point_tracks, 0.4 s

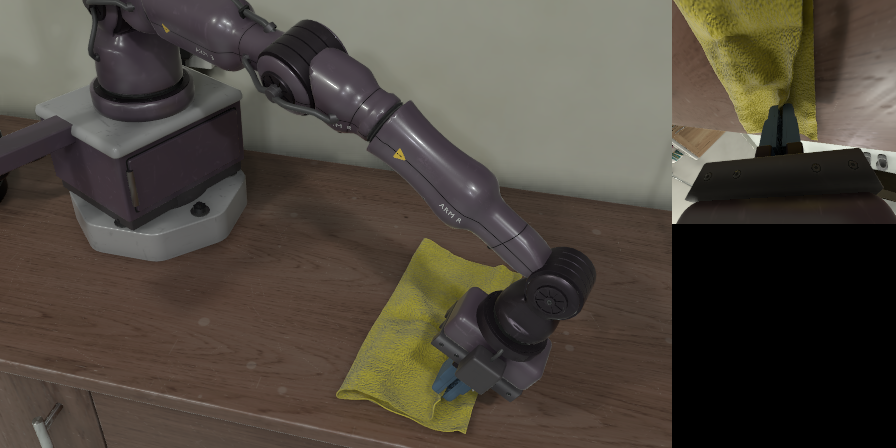R 121 160 715, -39 60 69, 81 59 -5, 3. Camera 1392, 2 -79 -61
0: (517.5, 318.6, 0.632)
1: (441.8, 370.4, 0.716)
2: (459.9, 383.7, 0.715)

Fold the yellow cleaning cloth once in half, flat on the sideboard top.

0: (517.3, 321.1, 0.633)
1: (440.6, 371.6, 0.717)
2: (460.6, 386.5, 0.715)
